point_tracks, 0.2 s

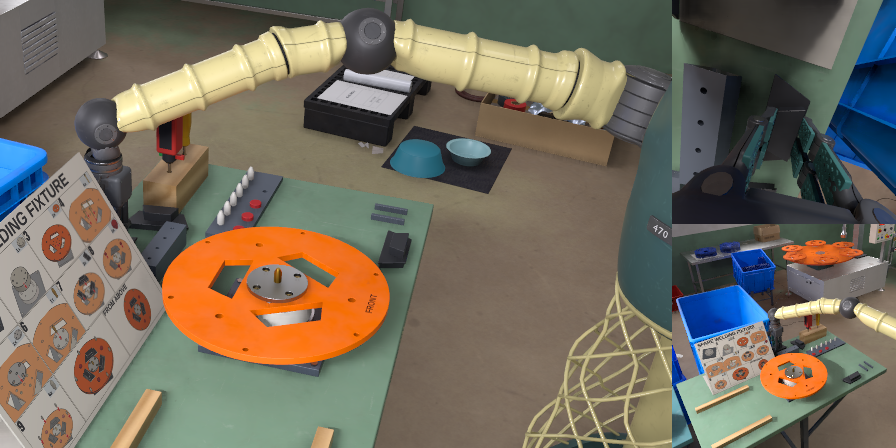R -413 30 1577, -9 86 51, -97 -19 14, 29. Base. Camera 911, 9 -86 -51
0: (103.6, 181.4, 1.516)
1: (119.4, 242.4, 1.573)
2: (93.9, 237.2, 1.581)
base: (0.000, 0.000, 0.000)

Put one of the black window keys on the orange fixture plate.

0: (111.4, 164.2, 1.497)
1: (119.4, 225.1, 1.557)
2: (108.9, 223.0, 1.560)
